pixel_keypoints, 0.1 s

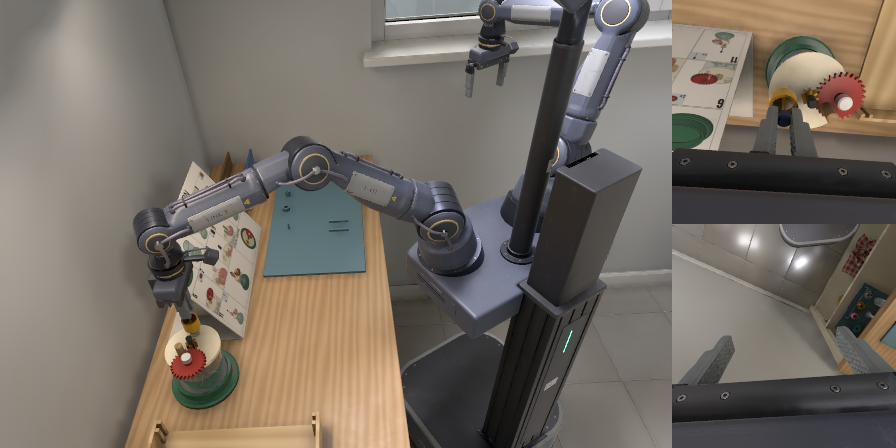R 438 -403 1448, 7 76 65, -86 37 -34, 110. L -318 182 1045, 6 76 65, 2 65 -76, 12. Base. Camera 1001, -7 -76 -65

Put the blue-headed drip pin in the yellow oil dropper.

R652235500 L336572504350635508352623499 B500500500
